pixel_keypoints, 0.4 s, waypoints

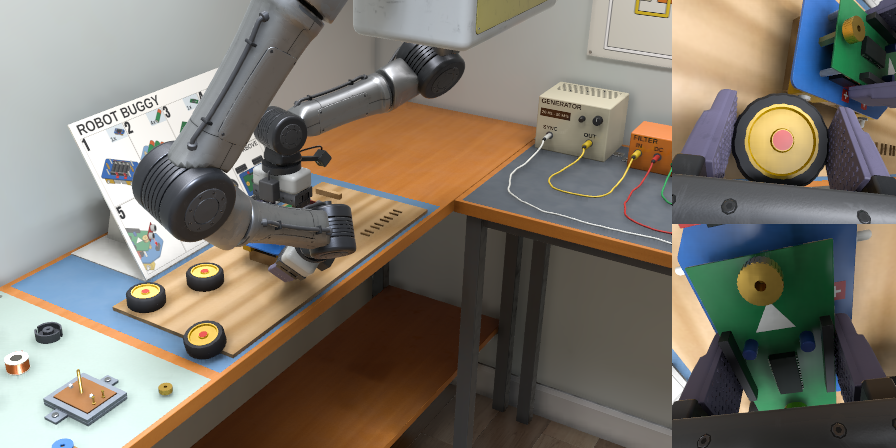R -95 -6 1704, 1 90 44, 82 24 -52, 63. L -77 53 1596, -40 24 89, 46 -79 42, 63. Base. Camera 1672, -1 -90 -44

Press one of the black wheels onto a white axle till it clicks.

R445402500433487498462500502 L494505511466503505463562512 B500500500
